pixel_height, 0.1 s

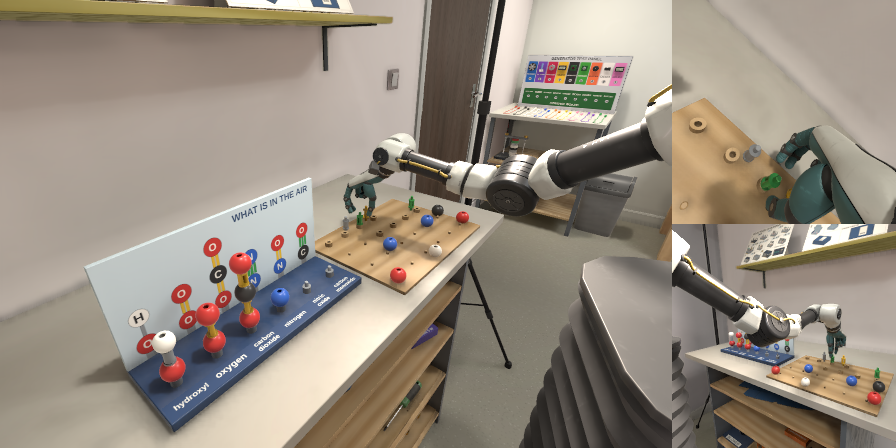R 64 451 954, 0 100 -1, -83 0 55, 42, tips 14 18 124, 24 75 125, 7 75 126, -10 40 66, -21 39 60. Base. Camera 520, -1 46 89, 100 2 0

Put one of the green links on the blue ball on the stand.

R359215051500500500499t500500500i500500500r500500500l500500500 B500500500
